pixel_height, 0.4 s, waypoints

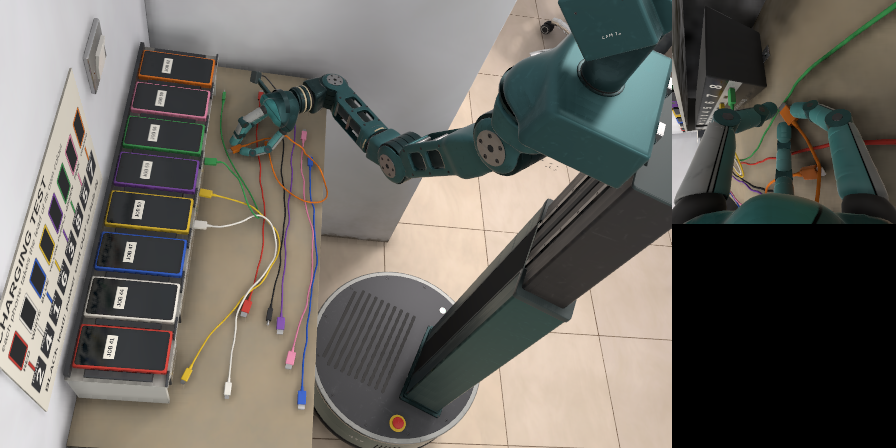R -15 1206 846, -71 53 -47, 49 84 21, 19, tips 0 -18 152, 15 9 152, -16 9 152. Base. Camera 1228, 15 87 47, 99 -17 0

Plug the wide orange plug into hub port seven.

R239143016508500504502t500500500i503502501m501500500 B500500500
